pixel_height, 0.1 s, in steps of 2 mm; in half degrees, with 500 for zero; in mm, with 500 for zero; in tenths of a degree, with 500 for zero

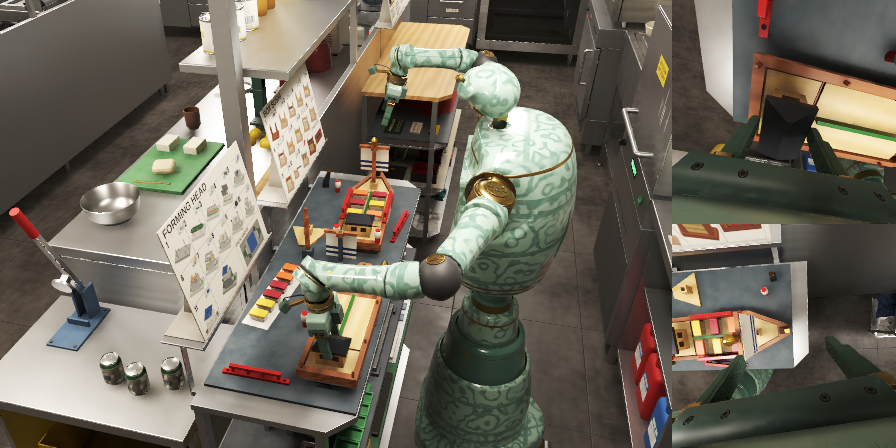R 151 903 1970, -26 97 2, 8 0 100, 110. L -33 1088 1073, 17 98 -4, 25 0 97, 67. Base. Camera 2081, -1 57 82, 100 2 0

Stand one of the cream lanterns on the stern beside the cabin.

R384113589 L329339503 B500500500
